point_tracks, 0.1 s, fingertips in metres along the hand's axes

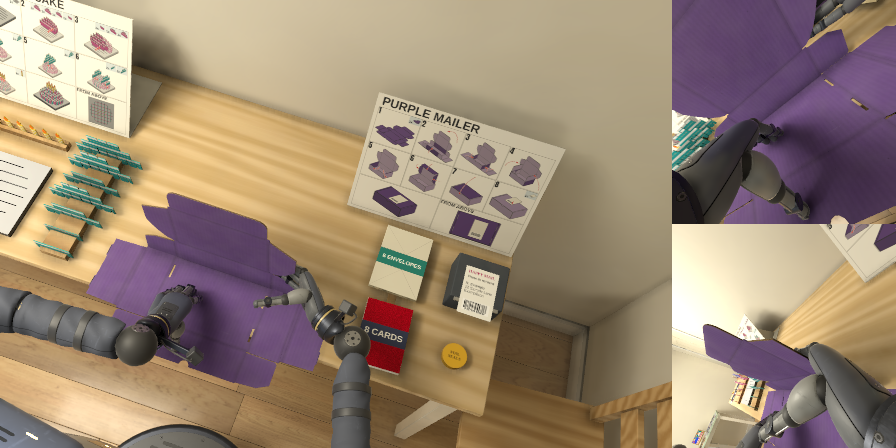R -146 114 1190, -98 -18 -4, 11 -76 64, 96, tips 15 -12 123, 21 105 124, 4 106 125, -12 107 121, -28 105 102. L -327 213 1264, -7 41 91, -31 86 -41, 96, tips 15 13 123, 21 -106 124, 4 -105 125, -13 -107 122, -28 -104 102. Base. Camera 1265, 9 -44 -89
0: (321.4, 288.5, 1.195)
1: (258.3, 302.4, 1.153)
2: (269.1, 255.7, 1.227)
3 thumb: (0.015, -0.012, 0.123)
4 index: (0.021, 0.105, 0.124)
5 middle: (0.004, 0.106, 0.125)
6 ring: (-0.012, 0.107, 0.121)
7 little: (-0.028, 0.105, 0.102)
10: (175.2, 305.2, 1.154)
11: (173.7, 345.7, 1.240)
12: (195.7, 296.3, 1.287)
13 thumb: (0.015, 0.013, 0.123)
14 index: (0.021, -0.106, 0.124)
15 middle: (0.004, -0.105, 0.125)
16 ring: (-0.013, -0.107, 0.122)
17 little: (-0.028, -0.104, 0.102)
base: (0.000, 0.000, 0.000)

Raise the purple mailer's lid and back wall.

0: (314.8, 307.2, 1.183)
1: (250.7, 324.7, 1.152)
2: (262.1, 271.9, 1.209)
4 index: (0.022, 0.105, 0.125)
6 ring: (-0.013, 0.107, 0.122)
7 little: (-0.028, 0.104, 0.102)
10: (176.2, 305.1, 1.163)
11: (173.6, 347.0, 1.245)
12: (195.8, 298.3, 1.296)
13 thumb: (0.015, 0.012, 0.123)
15 middle: (0.005, -0.104, 0.126)
